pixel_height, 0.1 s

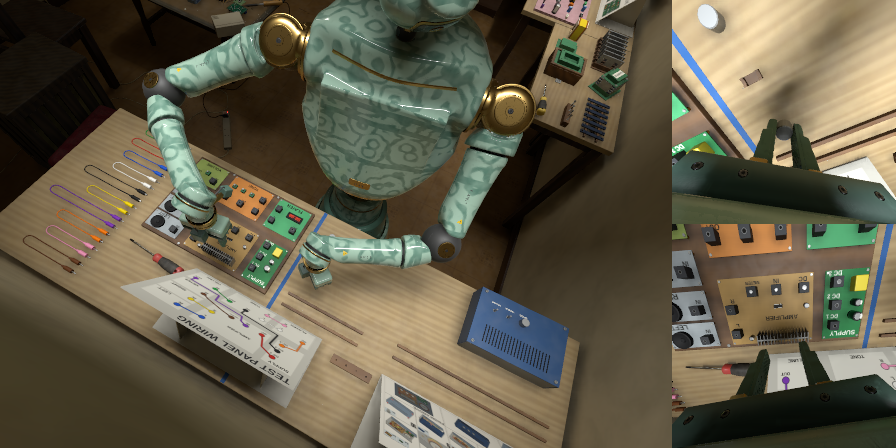R -240 902 388, 0 100 0, 95 0 -32, 41. L 35 990 318, 0 100 0, 39 0 -92, 21. Base. Camera 1034, 9 89 44, 100 -10 0

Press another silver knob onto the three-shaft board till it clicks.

R213238132 L316271090500500500480 B500500500
